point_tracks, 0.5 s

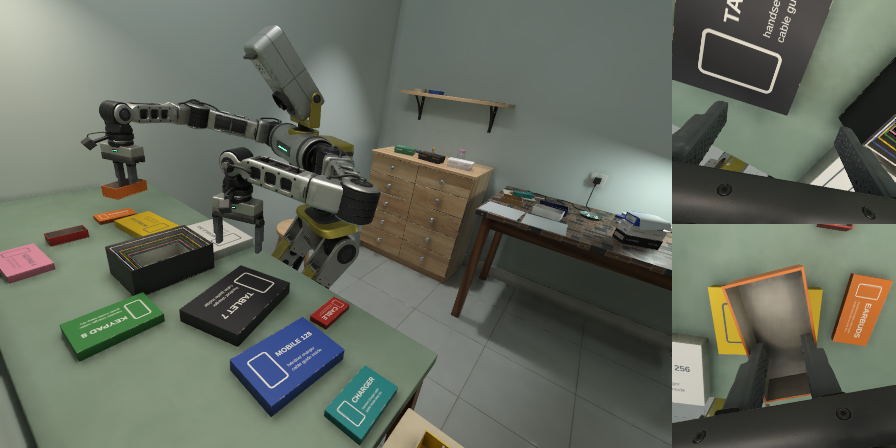R -638 -123 987, -11 90 41, -95 -21 22, 32. L -247 48 816, -11 90 41, -95 -21 21, 100. Base. Camera 526, 11 -90 -41
0: (120.4, 143.5, 0.937)
1: (133.8, 184.5, 0.981)
2: (120.1, 181.3, 0.993)
10: (237.0, 197.6, 0.767)
11: (216.9, 236.6, 0.829)
12: (258.9, 247.3, 0.804)
base: (0.000, 0.000, 0.000)

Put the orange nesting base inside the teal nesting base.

0: (120.3, 143.6, 0.936)
1: (134.2, 184.8, 0.980)
2: (119.6, 181.4, 0.992)
10: (237.5, 197.6, 0.767)
11: (217.4, 236.7, 0.829)
12: (259.4, 247.4, 0.804)
base: (0.000, 0.000, 0.272)
